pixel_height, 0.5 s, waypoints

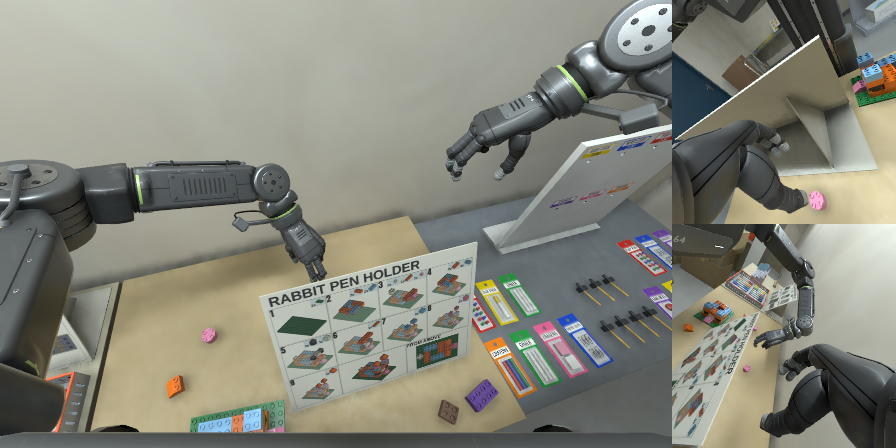R 218 278 319, 0 100 0, -100 0 6, 51, tips 13 8 105, 20 71 105, 6 71 105, -8 34 55, -18 33 50. L -67 518 287, 0 100 -1, -72 1 70, 52, tips 13 -7 105, 20 -71 106, 5 -72 105, -8 -34 55, -18 -33 50. Base. Head 0 52. Camera 700, 0 79 62, 100 0 0

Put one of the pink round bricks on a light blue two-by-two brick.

R477172422500500500501t500500500i501501500m500500500r500500500l501500499 L322283050502532500501t500500500i500500500m500499500l500500500 B500500500 E501501
